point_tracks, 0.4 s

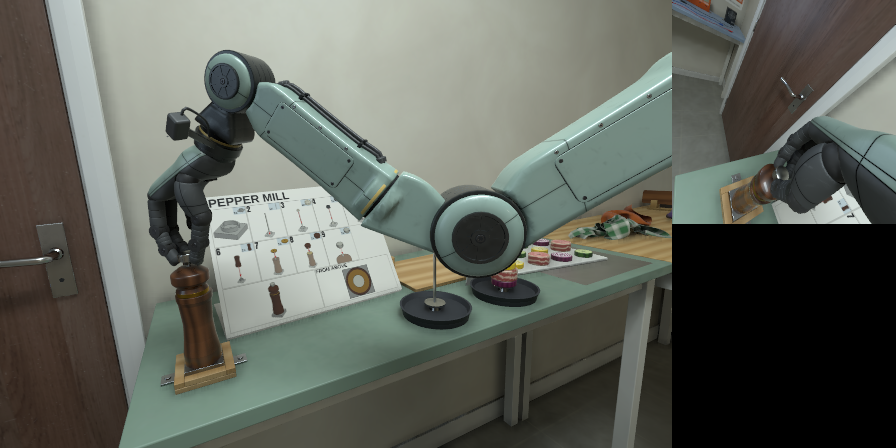R -227 44 501, 6 98 19, -90 -3 44, 13, tips 21 39 148, 31 74 149, 8 70 148, -14 52 68. Base. Camera 325, -6 -98 -19
0: (175.3, 173.1, 0.478)
1: (195.0, 252.6, 0.494)
2: (179.9, 251.1, 0.508)
3: (0.021, 0.039, 0.148)
4: (0.031, 0.074, 0.149)
5: (0.008, 0.070, 0.148)
6: (-0.014, 0.052, 0.068)
base: (0.000, 0.000, 0.000)

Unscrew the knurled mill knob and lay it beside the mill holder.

0: (175.5, 177.4, 0.481)
1: (194.6, 254.8, 0.505)
2: (180.6, 256.4, 0.501)
3: (0.023, 0.070, 0.136)
4: (0.028, 0.056, 0.143)
5: (0.008, 0.058, 0.143)
6: (-0.013, 0.052, 0.068)
